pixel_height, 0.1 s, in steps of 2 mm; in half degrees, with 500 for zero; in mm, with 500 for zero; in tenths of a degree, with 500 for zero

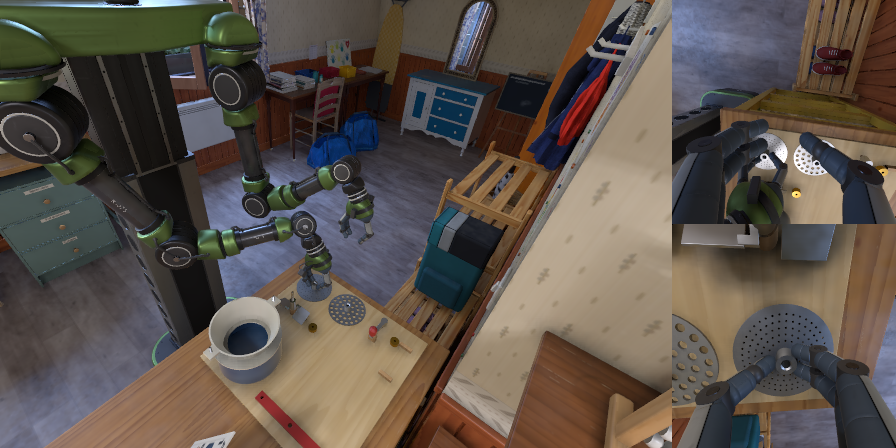R -14 822 710, -7 100 4, -83 -8 56, 17, tips 0 -17 146, 12 17 147, -12 16 147. L 108 679 796, -5 100 3, 80 6 -60, 33, tips 0 26 145, 12 -25 146, -12 -25 146. Base. Camera 1654, 4 62 78, 100 -7 0

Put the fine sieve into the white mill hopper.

R314283416500500500483t500514494i500489496m500489496 L353235487500500500501t500501500i500499500m500500500 B500500500
